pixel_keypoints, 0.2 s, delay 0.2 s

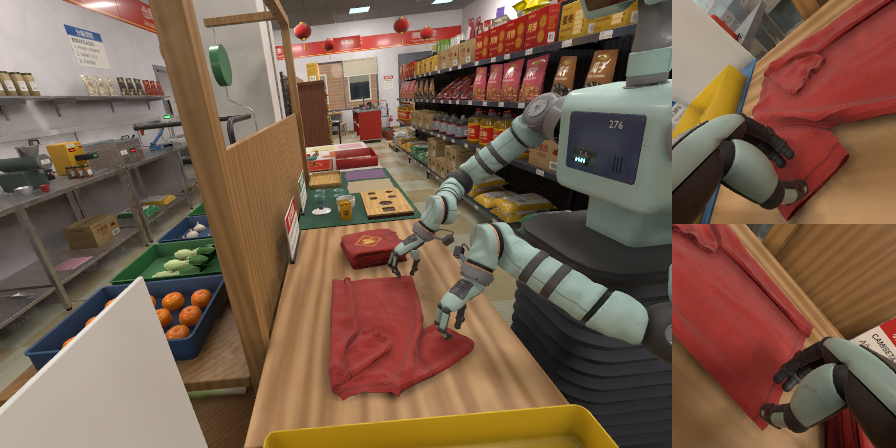R 196 138 899, 10 92 38, -99 8 6, 24, tips 12 21 104, 17 58 106, 3 58 105. L 246 222 677, 11 92 38, 84 -29 46, 24, tips 13 -21 104, 18 -58 105, 3 -58 105. Base. Camera 1333, -10 -92 -37

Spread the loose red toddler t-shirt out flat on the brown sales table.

R567520506578576505559579506t500500500i500500499m500500500 L616591508621655507607669507t500500500i500500500m500500500 B500500500
